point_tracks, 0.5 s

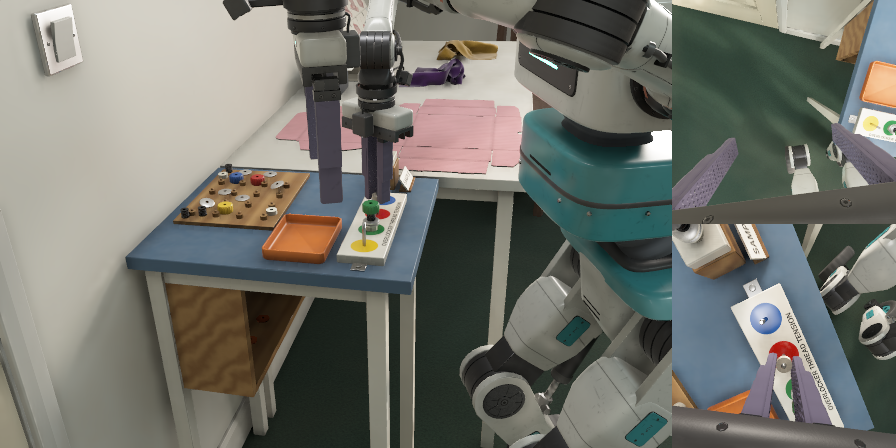R 75 -55 1228, 4 89 45, 68 31 -66, 20. L -14 -66 810, 4 89 45, -12 -44 89, 128. Base. Camera 561, -4 -89 -45
0: (375.8, 129.6, 1.174)
1: (368.6, 189.6, 1.242)
2: (384.6, 195.7, 1.215)
10: (318.3, 68.2, 0.756)
11: (317.7, 146.9, 0.875)
12: (330.7, 192.6, 0.744)
base: (0.000, 0.000, 0.000)

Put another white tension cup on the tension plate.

0: (376.0, 144.6, 1.187)
1: (370.2, 203.7, 1.252)
2: (383.6, 209.0, 1.230)
10: (317.7, 68.8, 0.756)
11: (317.2, 147.3, 0.876)
12: (330.2, 193.1, 0.744)
